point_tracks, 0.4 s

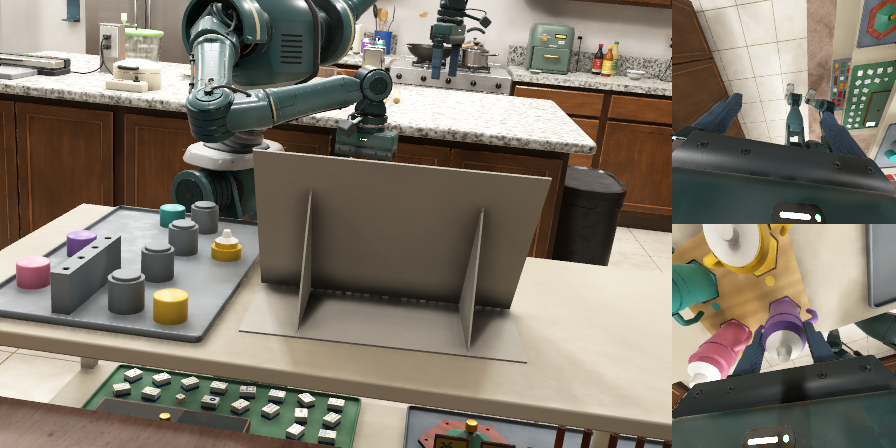R 50 -62 1496, -8 95 29, -95 -16 26, 54. L 271 -378 1935, -8 95 29, -47 22 -86, 110. Base. Camera 494, 8 -95 -29
0: (366.9, 129.5, 1.462)
1: (379.4, 193.8, 1.487)
2: (342.7, 188.0, 1.506)
10: (449.4, 22.7, 1.900)
11: (434.2, 73.5, 1.879)
12: (452.3, 70.7, 1.990)
base: (0.000, 0.000, 0.000)

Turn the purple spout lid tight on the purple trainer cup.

0: (367.0, 129.5, 1.462)
1: (377.2, 193.1, 1.491)
2: (344.9, 188.7, 1.502)
10: (449.6, 22.8, 1.900)
11: (434.3, 73.6, 1.879)
12: (452.4, 70.7, 1.990)
